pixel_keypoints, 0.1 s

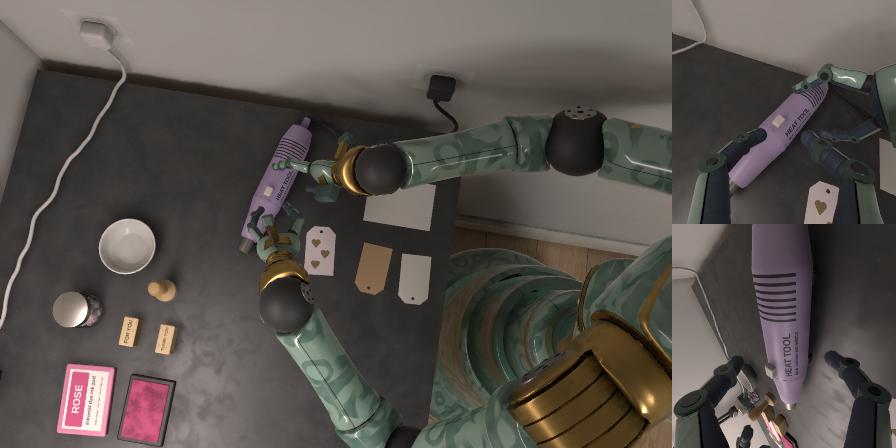R -61 -68 926, -69 1 73, 66 42 62, 58, tips 0 -35 97, 0 34 97. L -88 -20 878, -16 -68 71, 98 -20 3, 24, tips 0 18 96, 0 -17 97. Camera 954, -1 -19 -98

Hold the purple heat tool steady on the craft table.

R513403521439394520473430516t500500500i500500500 L445562522t500500500i500500500
